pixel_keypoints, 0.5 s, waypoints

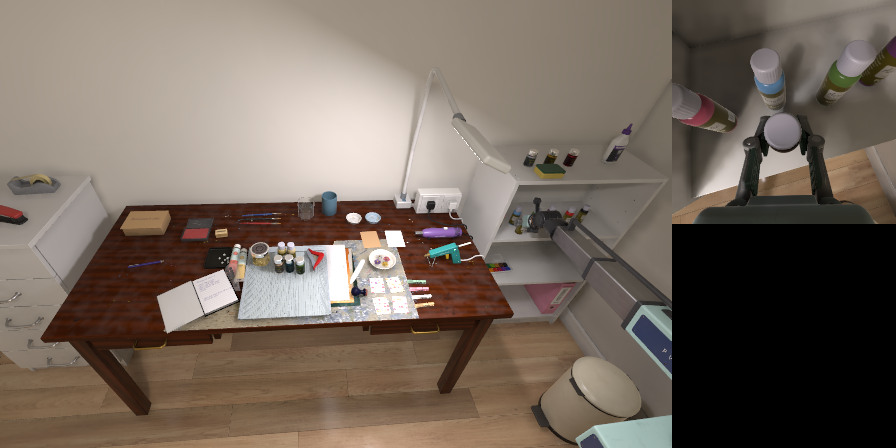R 863 0 1548, 8 8 99, 99 12 -9, 32. Base. Camera 1004, 3 -76 -65

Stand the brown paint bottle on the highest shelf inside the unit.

R696495501674498502692501500 B500500500
